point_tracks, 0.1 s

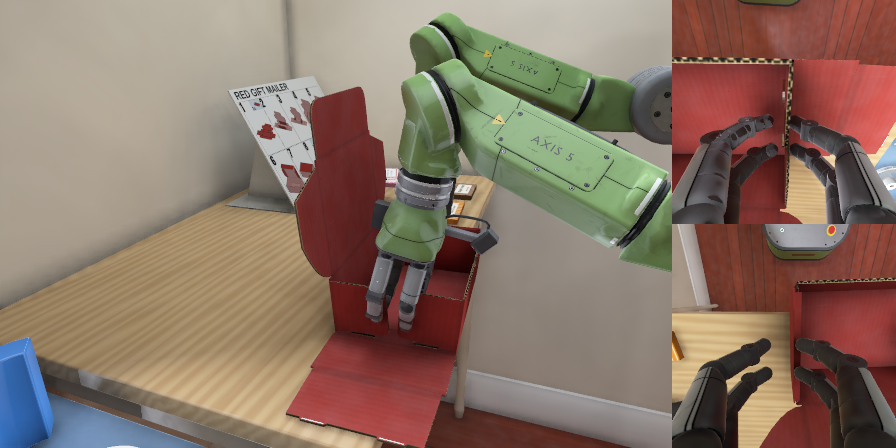R 156 -17 794, 1 94 34, -37 32 -87, 27, tips 19 -22 147, 18 21 147, -18 20 146, -18 -22 146. L 72 108 602, -14 90 41, -37 33 -87, 15, tips 18 11 145, 18 -19 145, -18 -14 145, -18 14 145. Base. Camera 357, -3 -94 -35
0: (435.6, 138.2, 0.753)
1: (434.2, 208.0, 0.814)
2: (428.5, 216.9, 0.773)
3: (0.019, -0.022, 0.147)
4: (0.018, 0.021, 0.147)
5: (-0.018, 0.020, 0.146)
6: (-0.018, -0.022, 0.146)
10: (414.1, 222.4, 0.554)
11: (389.9, 317.8, 0.587)
12: (397.4, 304.0, 0.617)
13: (0.018, 0.011, 0.145)
14: (0.018, -0.019, 0.145)
15: (-0.018, -0.014, 0.145)
16: (-0.018, 0.014, 0.145)
base: (0.000, 0.000, 0.000)

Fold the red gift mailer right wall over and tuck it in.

0: (434.9, 140.6, 0.754)
1: (435.2, 209.5, 0.817)
2: (429.2, 219.4, 0.774)
4: (0.018, 0.024, 0.148)
5: (-0.018, 0.029, 0.150)
10: (408.7, 214.0, 0.554)
11: (384.6, 319.2, 0.569)
12: (400.5, 291.0, 0.632)
13: (0.018, 0.034, 0.146)
14: (0.018, -0.040, 0.146)
15: (-0.018, -0.036, 0.146)
16: (-0.018, 0.036, 0.146)
